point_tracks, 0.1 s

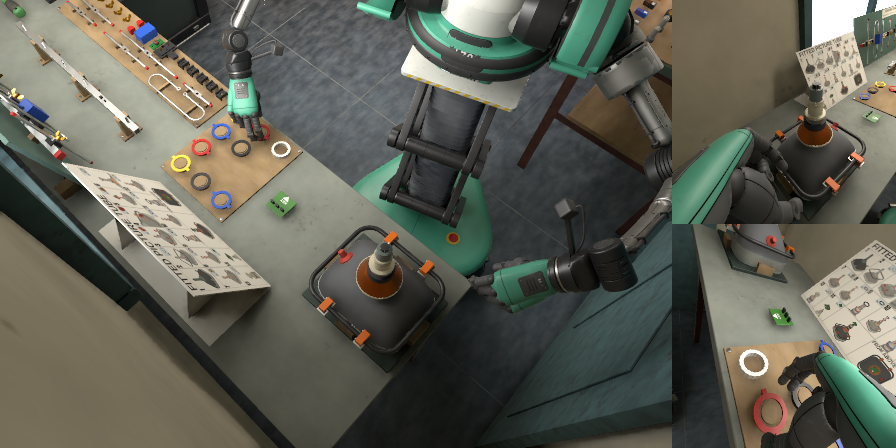R -205 -263 1368, 12 45 89, 2 89 -45, 59, tips 15 10 124, 24 83 125, 6 84 126, -10 40 66, -22 39 59. L 275 91 943, -20 0 98, 89 -41 19, 21, tips 15 -21 125, 15 -72 125, 6 -43 74, -10 -40 66, -21 -39 60. Base. Camera 1152, 0 -44 -90
0: (245.1, 93.1, 1.262)
1: (258.0, 111.7, 1.386)
2: (256.7, 135.6, 1.350)
3: (0.015, 0.010, 0.124)
4: (0.024, 0.083, 0.125)
5: (0.006, 0.084, 0.126)
6: (-0.010, 0.040, 0.066)
7: (-0.022, 0.039, 0.059)
10: (522.4, 279.5, 0.826)
11: (495.1, 268.0, 0.947)
12: (476.1, 277.7, 0.939)
13: (0.015, -0.021, 0.125)
14: (0.015, -0.072, 0.125)
15: (0.006, -0.043, 0.074)
16: (-0.010, -0.040, 0.066)
17: (-0.021, -0.039, 0.060)
base: (0.000, 0.000, 0.000)

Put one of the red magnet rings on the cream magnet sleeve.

0: (245.3, 94.2, 1.264)
1: (258.2, 112.7, 1.389)
2: (256.9, 136.5, 1.353)
6: (-0.010, 0.040, 0.065)
10: (522.4, 279.6, 0.826)
11: (495.1, 268.1, 0.947)
12: (476.1, 277.7, 0.940)
17: (-0.021, -0.039, 0.059)
